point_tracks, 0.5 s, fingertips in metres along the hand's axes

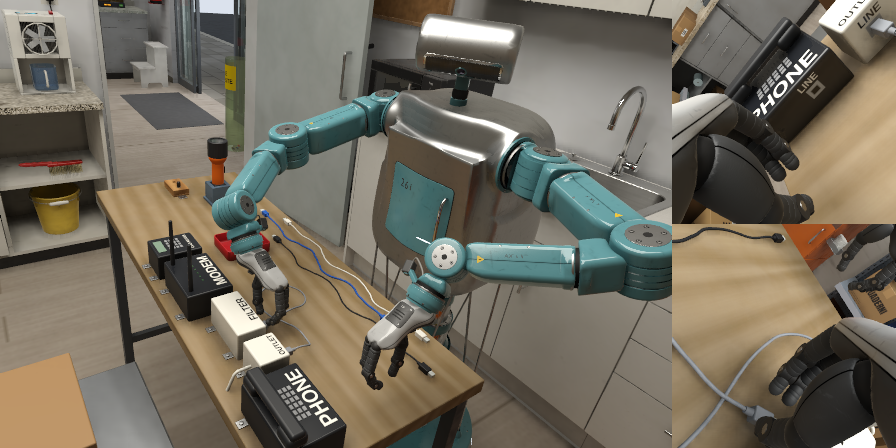R -143 184 990, -16 91 38, 78 36 -52, 22, tips 15 29 124, 21 65 125, 4 66 125. L 81 255 817, -5 92 38, 81 -19 56, 24, tips 15 -27 124, 21 -66 126, 4 -66 125. Base. Camera 1520, 10 -88 -46
0: (272.2, 261.0, 0.944)
1: (258.7, 307.6, 1.001)
2: (273.0, 316.8, 0.980)
3 thumb: (0.015, 0.029, 0.124)
4 index: (0.021, 0.065, 0.125)
5 middle: (0.004, 0.066, 0.125)
10: (389.2, 313.0, 0.771)
11: (392.4, 368.4, 0.830)
12: (372.8, 377.8, 0.805)
13 thumb: (0.015, -0.027, 0.124)
14 index: (0.021, -0.066, 0.126)
15 middle: (0.004, -0.066, 0.125)
base: (0.000, 0.000, 0.000)

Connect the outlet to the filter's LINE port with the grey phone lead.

0: (269.8, 271.5, 0.951)
1: (255.9, 318.2, 1.006)
2: (273.3, 326.2, 0.989)
3 thumb: (0.015, 0.027, 0.124)
4 index: (0.021, 0.066, 0.125)
5 middle: (0.004, 0.067, 0.125)
15 middle: (0.005, -0.066, 0.126)
